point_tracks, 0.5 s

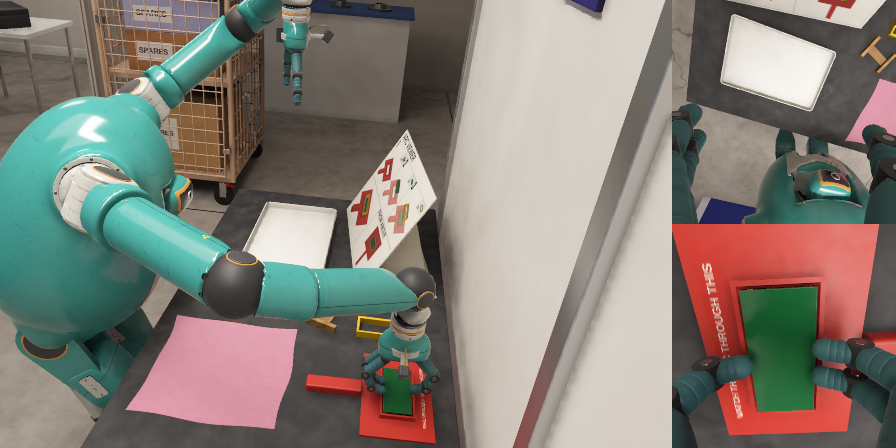R 113 309 1003, -6 87 50, -99 -10 4, 43, tips 0 -32 130, 12 29 130, -12 28 130. L -95 -308 1229, -6 87 50, 16 50 -85, 126, tips 0 75 145, 12 -74 147, -12 -74 147. Base. Camera 773, 6 -87 -50
0: (404.0, 340.5, 0.943)
1: (412.9, 391.4, 1.002)
2: (378.7, 387.7, 1.004)
3: (0.000, -0.032, 0.130)
4: (0.012, 0.029, 0.130)
5: (-0.012, 0.028, 0.130)
10: (294.6, 32.6, 1.169)
11: (296.3, 97.2, 1.166)
12: (290.4, 78.8, 1.291)
13: (0.000, 0.075, 0.145)
14: (0.012, -0.074, 0.147)
15: (-0.012, -0.074, 0.147)
base: (0.000, 0.000, 0.000)

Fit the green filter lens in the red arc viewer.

0: (403.6, 341.1, 0.943)
1: (413.0, 391.7, 1.002)
2: (377.8, 387.8, 1.004)
3: (0.000, -0.033, 0.132)
4: (0.012, 0.030, 0.131)
5: (-0.012, 0.030, 0.131)
10: (294.6, 32.5, 1.169)
11: (296.3, 97.2, 1.166)
12: (290.4, 78.8, 1.291)
